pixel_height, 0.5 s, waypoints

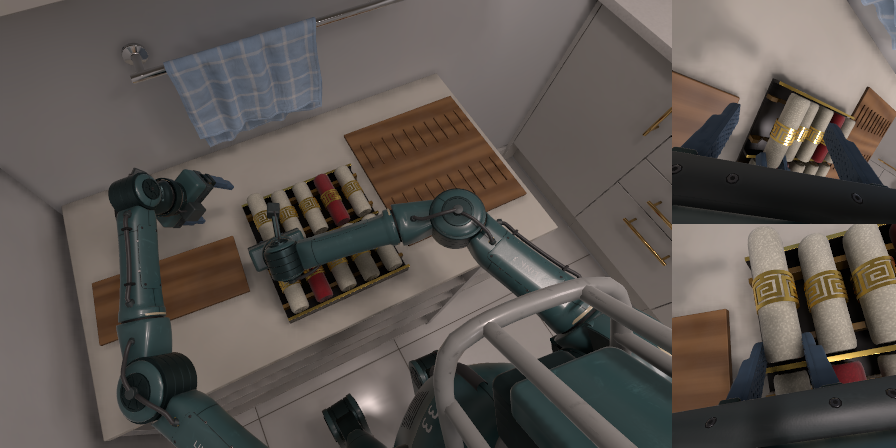R -140 828 364, -25 81 53, 90 0 43, 38. L -260 741 418, 32 85 41, 67 -51 54, 90. Base. Camera 893, 0 90 44, 100 0 0

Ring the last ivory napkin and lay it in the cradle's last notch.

R274245043500501500489 B500500500
